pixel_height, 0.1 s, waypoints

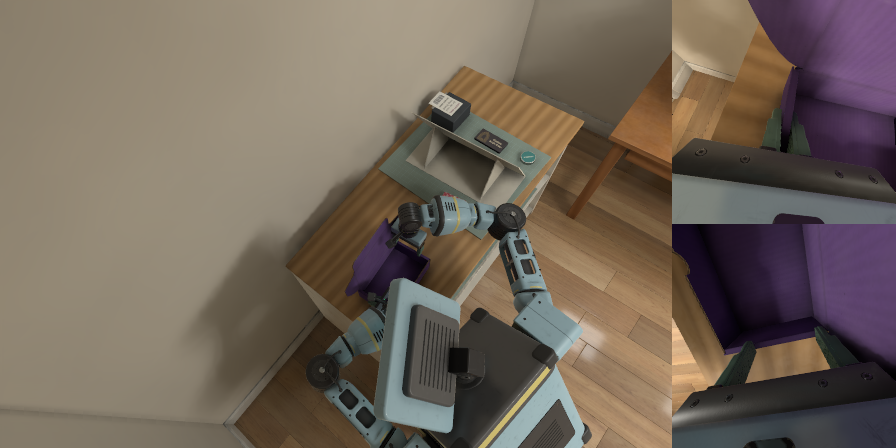R 24 1479 612, -5 100 -6, -81 0 59, 83. L -108 1517 429, -52 77 38, 59 -1 81, 9. Base. Camera 1562, -14 89 43, 99 16 0

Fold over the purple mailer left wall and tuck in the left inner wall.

R407246071500500500501 L372300046500500500491 B500500500
